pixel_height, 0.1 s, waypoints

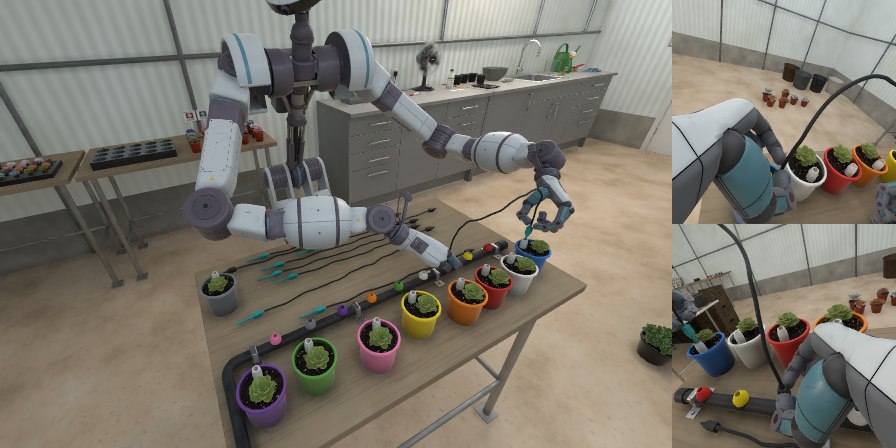R 313 581 689, 64 68 35, 47 1 -88, 0, tips 25 42 134, 28 70 135, 9 55 79. L 539 491 718, -65 68 -34, -46 0 89, 1, tips 24 -41 133, 27 -71 136, 9 -54 93. Base. Camera 637, -2 54 84, 100 3 0

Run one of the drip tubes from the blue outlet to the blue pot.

R448260055500500501499t503527484i505475483m500499500 L529230137500500499499t500495500i501507500m500500500 B500500500
